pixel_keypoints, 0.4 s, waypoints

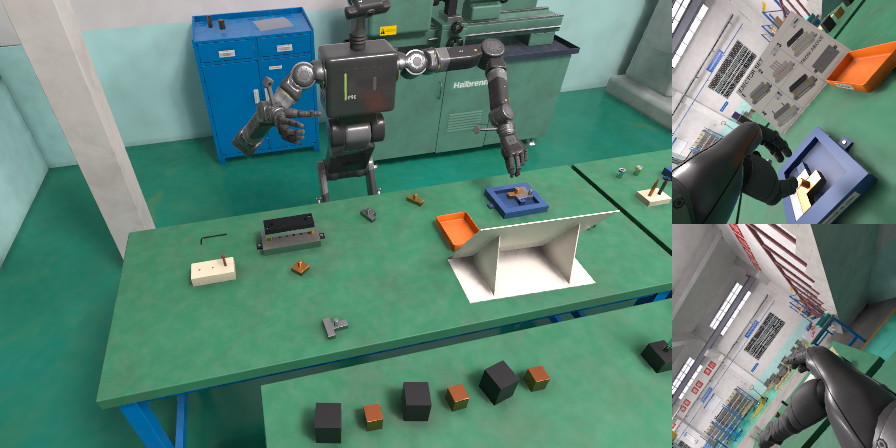R -77 -297 1276, 92 12 -38, -39 52 -76, 96, tips 15 -12 123, 21 106 124, 4 106 125, -13 107 122, -28 104 102. L 666 -196 1683, 24 88 40, -2 -41 91, 28, tips 15 -25 125, 24 -68 125, 7 -68 125, -10 -40 66, -21 -39 59. Base. Camera 1081, -2 -76 -65

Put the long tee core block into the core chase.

R436343500r500500500 L662373510666418501672420499t500500499i500500500m500500500r500500500l500500500 B500500500
